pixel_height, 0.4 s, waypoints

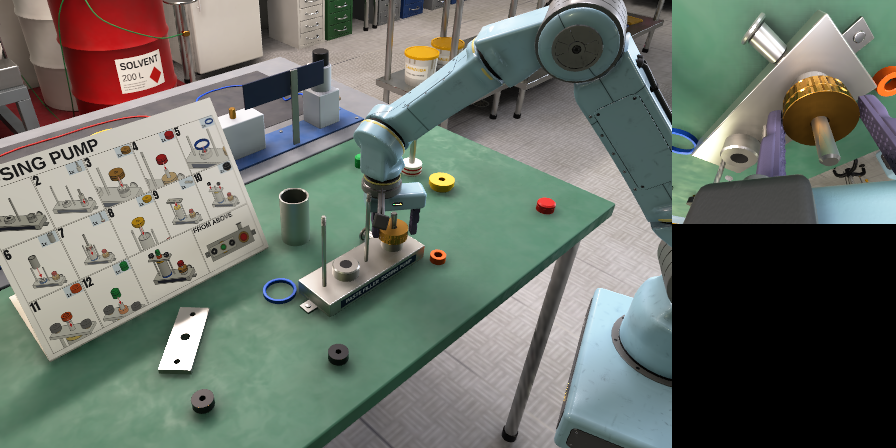R 81 623 826, 0 100 0, 99 0 15, 58. Base. Camera 693, 0 59 80, 100 0 0

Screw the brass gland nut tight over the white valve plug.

R376229069500500500507 B500500500
